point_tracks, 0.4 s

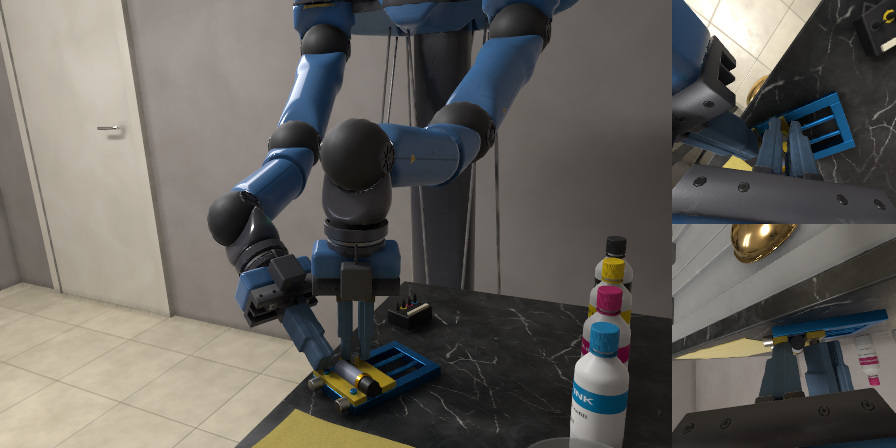R -18 148 614, 52 69 -50, 80 -20 56, 0. L 22 141 632, 0 95 30, 100 0 -2, 11. Camera 348, -6 -96 -28
0: (270.4, 275.1, 0.674)
1: (311.7, 356.5, 0.609)
2: (326.2, 350.7, 0.620)
10: (354.9, 246.9, 0.596)
11: (367.4, 344.0, 0.631)
12: (341.1, 343.8, 0.632)

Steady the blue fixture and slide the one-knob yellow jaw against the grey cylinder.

0: (270.9, 283.4, 0.677)
1: (312.0, 366.6, 0.613)
2: (326.6, 360.3, 0.625)
10: (360.6, 250.7, 0.591)
11: (363.6, 350.1, 0.623)
12: (347.9, 345.1, 0.633)
